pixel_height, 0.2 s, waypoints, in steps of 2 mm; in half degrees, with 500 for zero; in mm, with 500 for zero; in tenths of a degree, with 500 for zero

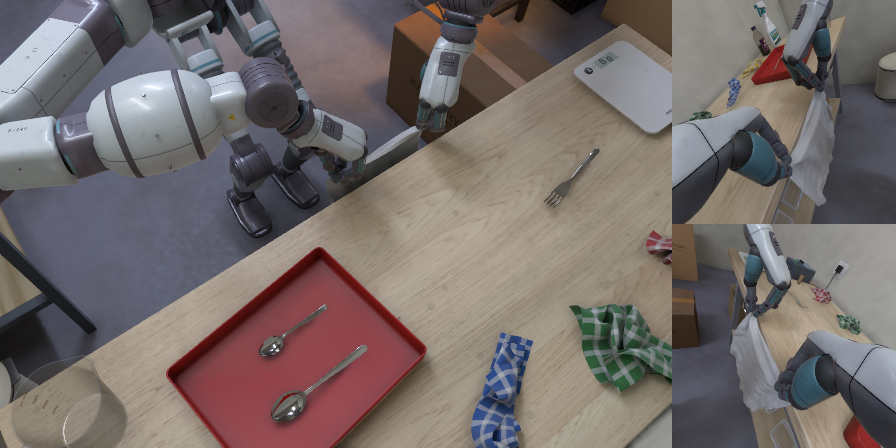R -1 889 634, -6 99 9, 99 7 -15, 0, tips 19 54 152, 30 61 155, 5 62 154. L 175 889 754, -6 100 8, 14 -7 99, 0, tips 21 -51 153, 28 -68 155, 4 -58 154. Base. Camera 1790, 0 87 50, 100 0 0

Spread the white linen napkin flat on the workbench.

R343180444502500502500t507530485i498478490m502490494 L432129445503500502500t505466484i501525489m503509495 B500500500
